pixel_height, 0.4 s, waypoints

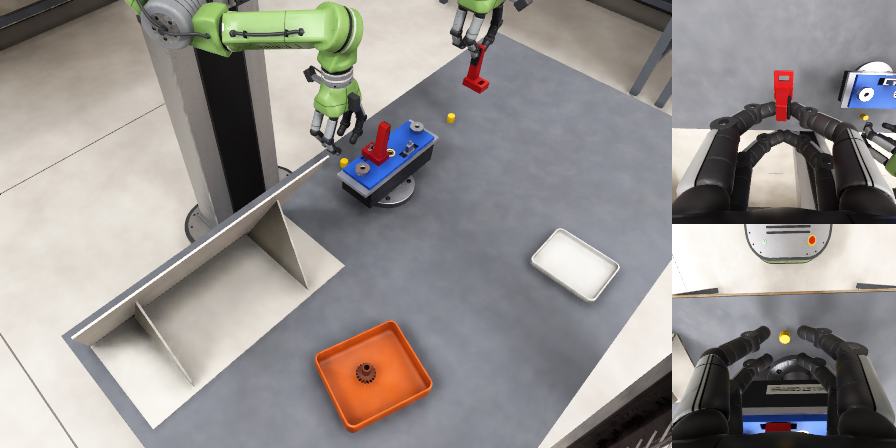R 10 761 798, 3 100 -3, 71 0 71, 29, tips 19 -22 147, 18 23 146, -18 22 147, -18 -22 146. L 272 608 907, 0 100 0, -70 1 -71, 9, tips 19 11 145, 18 -14 146, -18 -4 145, -18 4 145. Base. Camera 828, 0 80 60, 100 -1 0

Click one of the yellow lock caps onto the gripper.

R337144051500500499501i500500500m500500500r500500500 L470044221500498501491t499468479i499547464m500543463r500457463 B500500500
